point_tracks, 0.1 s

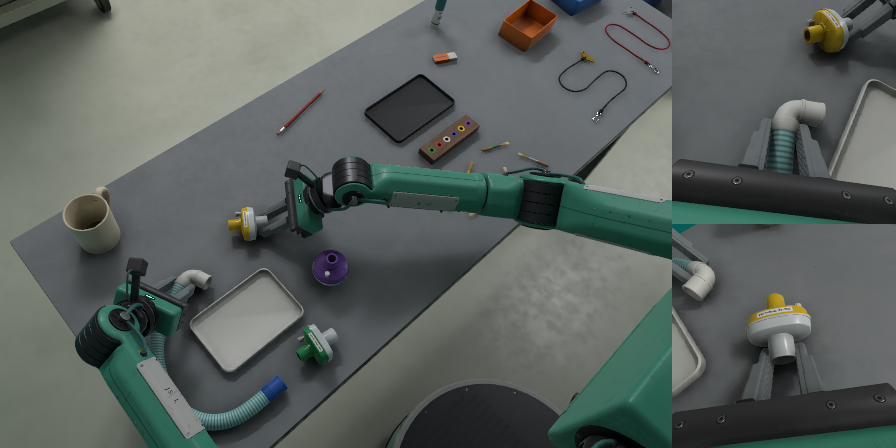R -141 0 1109, -81 38 44, -13 -86 49, 24. L -287 116 1020, 25 -24 94, 91 39 -14, 28. Camera 987, 8 -50 -86
0: (312.4, 199.5, 1.056)
1: (265.5, 232.8, 1.098)
2: (263.9, 213.7, 1.120)
10: (141.0, 311.8, 0.908)
11: (190.1, 291.4, 1.017)
12: (167.4, 280.9, 1.023)

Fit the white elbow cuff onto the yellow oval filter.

0: (312.3, 195.9, 1.036)
1: (263.9, 223.5, 1.086)
2: (263.4, 214.8, 1.096)
10: (140.5, 297.4, 0.892)
11: (181.6, 273.9, 1.004)
12: (171.6, 270.0, 1.006)
